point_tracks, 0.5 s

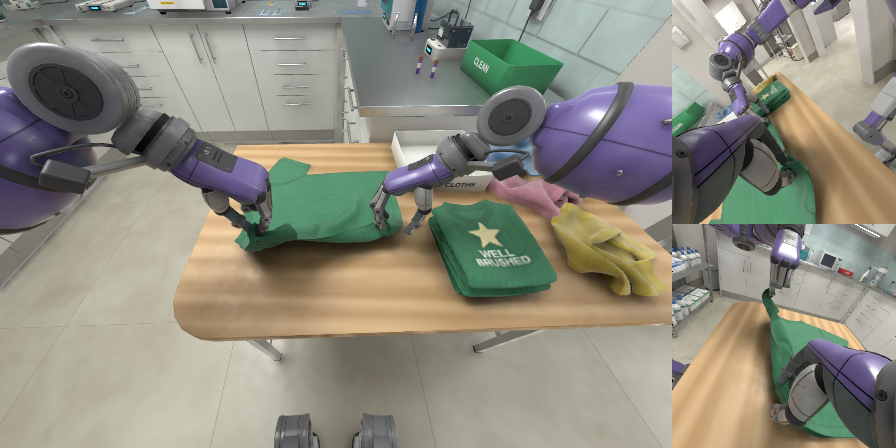R 114 3 424, -4 79 61, -95 -22 24, 31, tips 15 23 124, 21 70 125, 4 70 125, -12 71 122. L -129 4 357, 0 61 79, -100 3 -2, 0, tips 16 -38 123, 17 -54 124, 7 -45 63, -10 -43 56. Base. Head 0 52. Camera 1205, 0 -62 -78
0: (410.6, 163.9, 0.351)
1: (409.2, 227.5, 0.418)
2: (381.9, 221.4, 0.430)
3: (0.015, 0.023, 0.124)
4: (0.021, 0.070, 0.125)
5: (0.004, 0.070, 0.125)
6: (-0.012, 0.071, 0.122)
10: (225.0, 163.2, 0.262)
11: (247.8, 225.6, 0.356)
12: (260.5, 225.2, 0.357)
13: (0.016, -0.038, 0.123)
14: (0.017, -0.054, 0.124)
15: (0.007, -0.045, 0.063)
16: (-0.010, -0.043, 0.056)
base: (0.000, 0.000, 0.000)
head: (-0.002, 0.902)

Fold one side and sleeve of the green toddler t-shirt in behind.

0: (406.1, 184.5, 0.337)
1: (405.5, 239.2, 0.419)
2: (377.7, 236.2, 0.424)
4: (0.021, 0.070, 0.126)
5: (0.003, 0.071, 0.125)
6: (-0.012, 0.070, 0.122)
10: (208.0, 192.2, 0.252)
11: (235.9, 248.6, 0.347)
12: (249.0, 248.2, 0.347)
13: (0.016, -0.044, 0.121)
14: (0.017, -0.049, 0.121)
15: (0.007, -0.044, 0.063)
16: (-0.011, -0.043, 0.056)
